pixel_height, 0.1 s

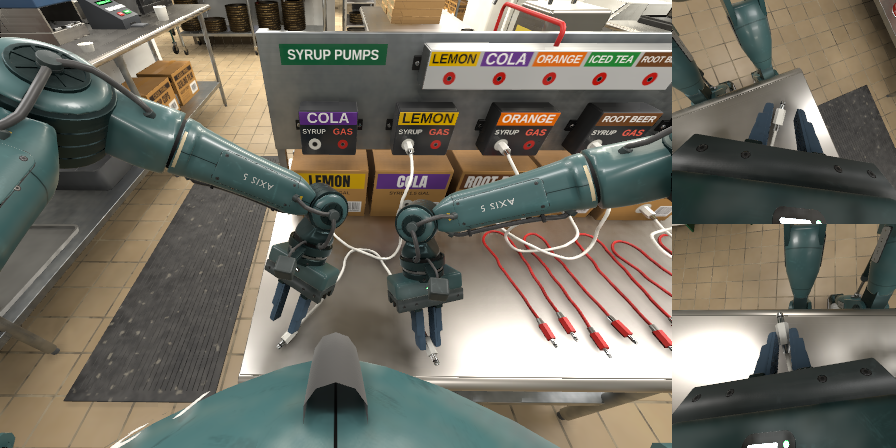R 158 475 187, 13 82 -56, -98 1 -22, 16. L -86 451 212, -32 82 -47, -82 0 57, 30. Base. Head 0 46. Camera 522, 0 72 70, 100 0 0

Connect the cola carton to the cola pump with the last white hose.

R427338047500500500484 L288321053499504501500 B500500500 E500500
